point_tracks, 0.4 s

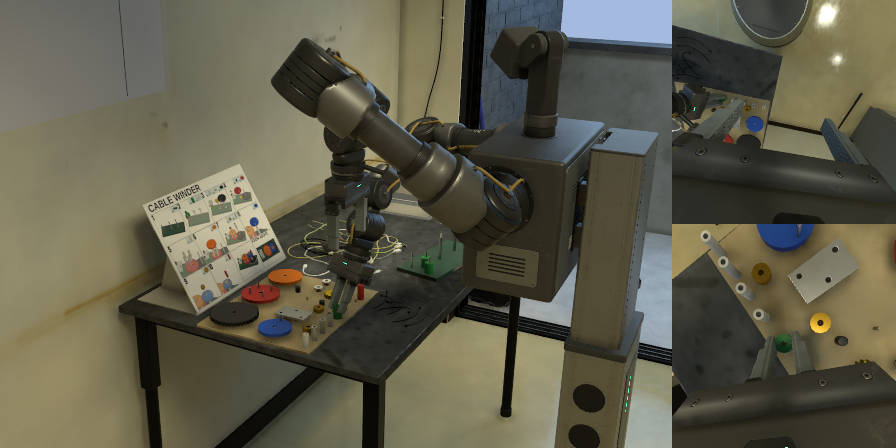R 5 200 2042, -32 94 5, -65 -26 72, 21. L 23 20 1701, 0 94 34, -46 30 -83, 110. Base. Camera 925, 0 -94 -34
0: (353.1, 258.8, 2.036)
1: (342.6, 308.1, 2.027)
2: (331.5, 302.5, 2.057)
10: (346.9, 176.3, 1.660)
11: (331.5, 243.5, 1.647)
12: (360.6, 223.4, 1.755)
base: (0.000, 0.000, 0.000)

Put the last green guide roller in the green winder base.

0: (355.5, 248.2, 2.036)
1: (342.1, 296.2, 2.034)
2: (336.7, 293.5, 2.049)
10: (346.9, 176.3, 1.660)
11: (331.5, 243.4, 1.647)
12: (360.6, 223.4, 1.755)
